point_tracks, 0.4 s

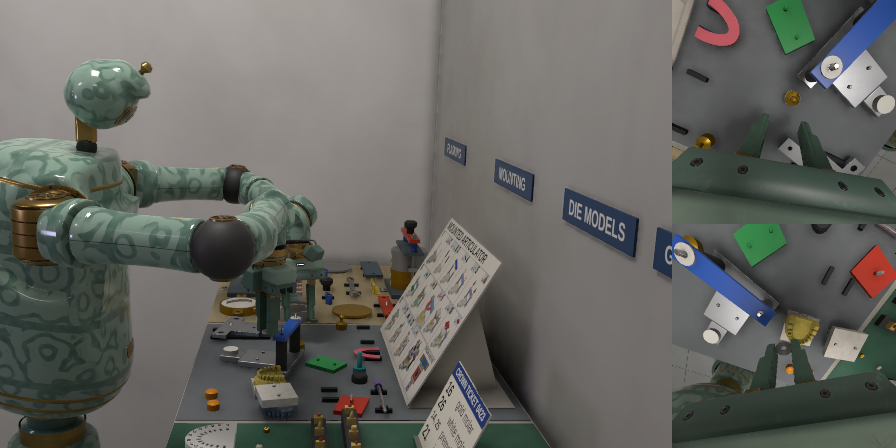R -126 189 1442, -3 98 18, 65 16 -74, 19. L -79 192 1673, 3 100 0, -95 3 -31, 40. Base. Camera 1426, 3 -98 -19
0: (267.5, 262.1, 1.420)
1: (260.3, 322.8, 1.456)
2: (272.8, 328.3, 1.427)
10: (296.0, 256.9, 1.672)
11: (284.3, 314.0, 1.663)
12: (311.3, 312.1, 1.682)
base: (0.000, 0.000, 0.000)

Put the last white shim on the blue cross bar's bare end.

0: (282.0, 254.8, 1.462)
1: (275.7, 314.3, 1.498)
2: (287.1, 318.6, 1.473)
10: (296.1, 256.9, 1.673)
11: (284.3, 314.0, 1.663)
12: (311.4, 312.1, 1.682)
